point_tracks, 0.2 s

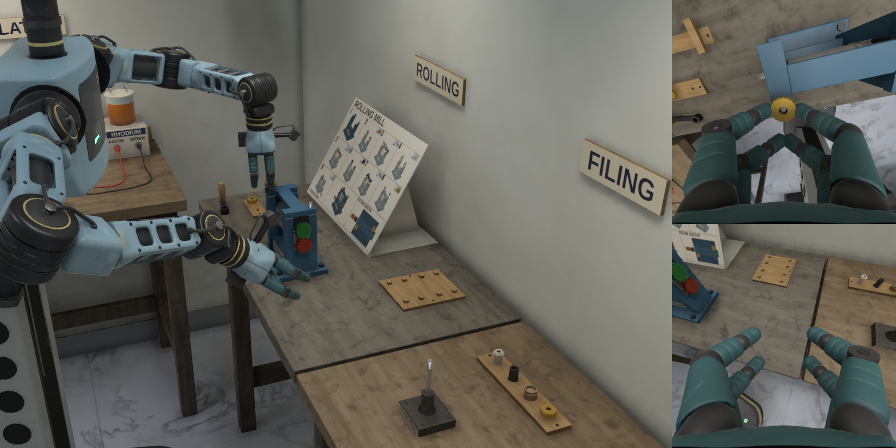R -86 100 1413, 61 37 70, 61 34 -71, 47, tips 19 -31 131, 19 32 131, -19 31 131, -19 -31 131. L -171 -97 1798, 0 90 44, 15 43 -89, 21, tips 19 18 130, 19 -19 131, -19 -4 127, -19 6 127. Base. Camera 1681, 0 -90 -44
0: (242.4, 255.2, 1.329)
1: (277.8, 270.7, 1.437)
2: (298.6, 285.1, 1.389)
3: (0.019, -0.031, 0.131)
4: (0.019, 0.032, 0.131)
5: (-0.019, 0.031, 0.131)
6: (-0.019, -0.031, 0.131)
10: (258.8, 132.0, 1.745)
11: (261.7, 184.5, 1.780)
12: (260.6, 177.8, 1.816)
13: (0.019, 0.018, 0.130)
14: (0.019, -0.019, 0.131)
15: (-0.019, -0.004, 0.127)
16: (-0.019, 0.006, 0.127)
base: (0.000, 0.000, 0.000)

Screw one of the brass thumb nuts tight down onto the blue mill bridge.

0: (242.4, 255.1, 1.329)
1: (277.8, 270.6, 1.437)
2: (298.5, 285.0, 1.389)
3: (0.019, -0.032, 0.131)
10: (260.1, 129.6, 1.758)
11: (259.1, 180.3, 1.800)
12: (265.7, 176.7, 1.820)
13: (0.019, -0.003, 0.121)
14: (0.019, 0.013, 0.115)
15: (-0.019, 0.014, 0.116)
16: (-0.019, -0.013, 0.115)
